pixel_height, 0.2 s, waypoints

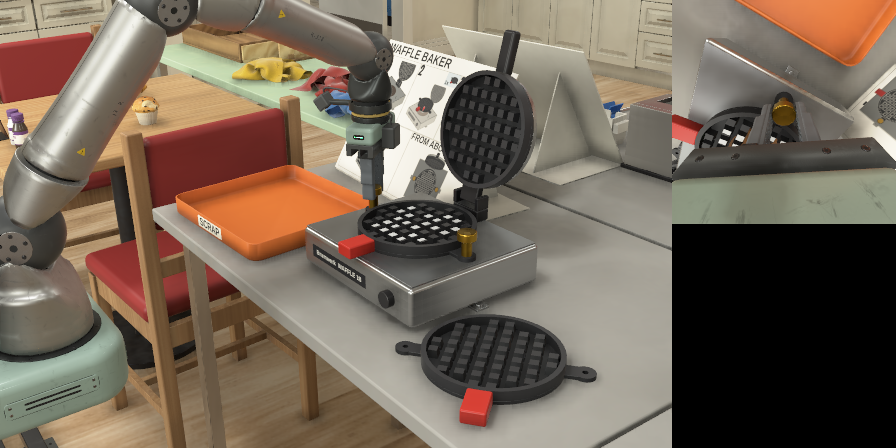R 41 495 1297, 0 100 0, 39 0 92, 28. Camera 607, -2 40 92, 100 4 0

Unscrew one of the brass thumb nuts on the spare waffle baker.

R372187111500498500472
